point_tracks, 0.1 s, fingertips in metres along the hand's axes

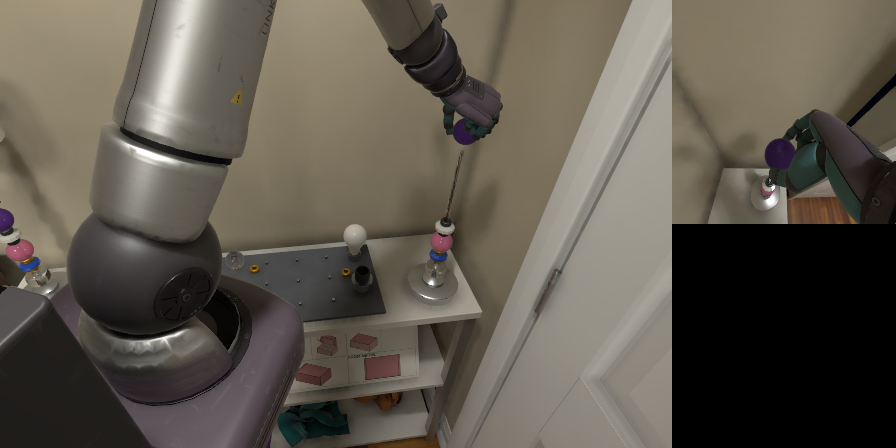R 242 -173 732, 9 43 90, 98 13 -16, 26, tips 15 18 124, 15 74 126, 6 45 63, -10 43 56, -22 42 51. Base. Camera 765, 0 -77 -64
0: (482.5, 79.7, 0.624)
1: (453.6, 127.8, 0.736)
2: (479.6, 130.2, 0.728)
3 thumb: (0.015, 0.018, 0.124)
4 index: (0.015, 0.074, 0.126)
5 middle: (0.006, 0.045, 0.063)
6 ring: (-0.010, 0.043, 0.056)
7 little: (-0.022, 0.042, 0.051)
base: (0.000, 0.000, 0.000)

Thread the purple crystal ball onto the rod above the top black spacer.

0: (482.0, 81.7, 0.626)
1: (457.5, 129.8, 0.736)
2: (474.9, 131.4, 0.731)
3 thumb: (0.016, 0.033, 0.121)
4 index: (0.017, 0.058, 0.123)
6 ring: (-0.011, 0.043, 0.056)
7 little: (-0.021, 0.042, 0.051)
